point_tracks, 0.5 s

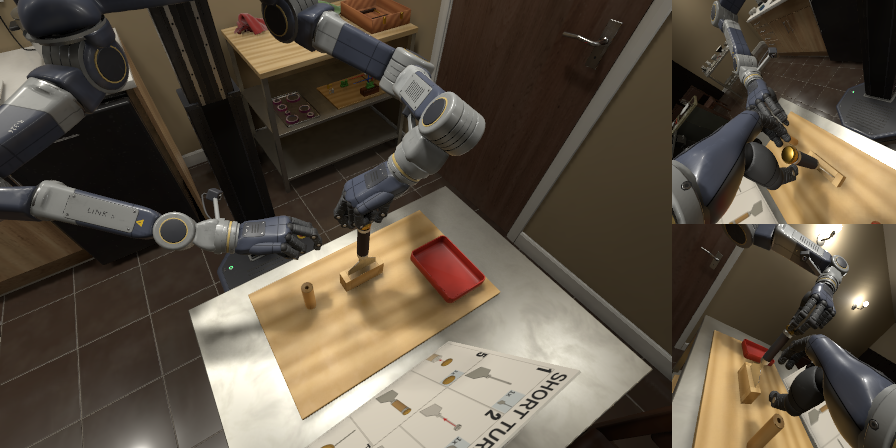R -66 49 667, 60 46 65, 80 -43 -43, 43, tips 15 18 124, 24 76 125, 6 76 125, -10 40 66, -21 39 60. L 55 -11 620, 4 62 78, 100 -9 2, 37, tips 15 -21 124, 24 -73 126, 6 -73 125, -10 -40 66, -21 -39 60. Base. Camera 1521, -4 -62 -78
0: (259.0, 219.5, 0.588)
1: (291.6, 253.0, 0.680)
2: (314.8, 240.7, 0.653)
3: (0.015, 0.018, 0.124)
4: (0.024, 0.076, 0.125)
5: (0.006, 0.076, 0.125)
6: (-0.010, 0.040, 0.066)
7: (-0.021, 0.039, 0.060)
10: (365.6, 170.4, 0.527)
11: (378.2, 216.1, 0.621)
12: (348.8, 218.7, 0.620)
13: (0.015, -0.021, 0.124)
14: (0.024, -0.073, 0.126)
15: (0.006, -0.073, 0.125)
16: (-0.010, -0.040, 0.066)
17: (-0.021, -0.039, 0.060)
base: (0.000, 0.000, 0.000)

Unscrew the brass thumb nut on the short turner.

0: (258.9, 219.5, 0.588)
1: (291.5, 253.0, 0.680)
2: (314.8, 240.6, 0.653)
4: (0.024, 0.077, 0.125)
6: (-0.010, 0.040, 0.065)
10: (365.4, 171.6, 0.529)
11: (378.2, 216.9, 0.623)
12: (348.4, 219.6, 0.622)
13: (0.015, -0.020, 0.125)
16: (-0.010, -0.040, 0.065)
